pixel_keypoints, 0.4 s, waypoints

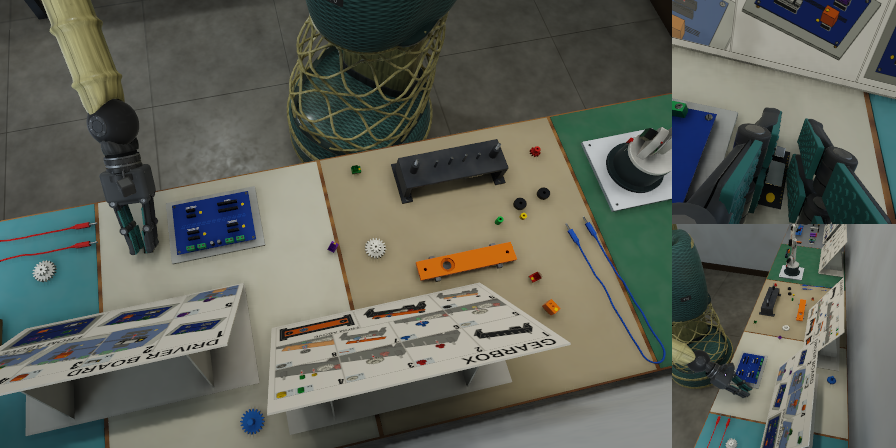R -381 34 932, 11 94 31, -99 13 -5, 17. Base. Camera 924, 1 -35 -94

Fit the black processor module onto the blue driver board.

R297423474312514474302515476
